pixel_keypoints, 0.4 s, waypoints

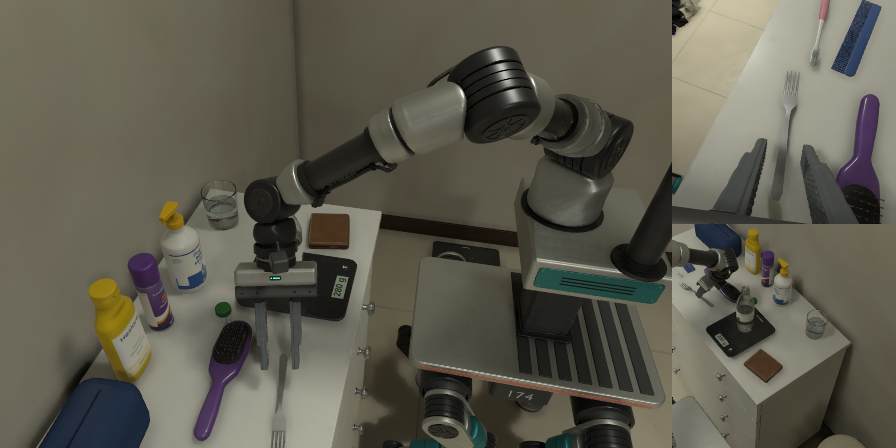R -93 228 840, 2 98 20, -100 2 -3, 40. Camera 772, 1 -76 -65

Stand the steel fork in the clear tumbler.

R442623522461721520427722520
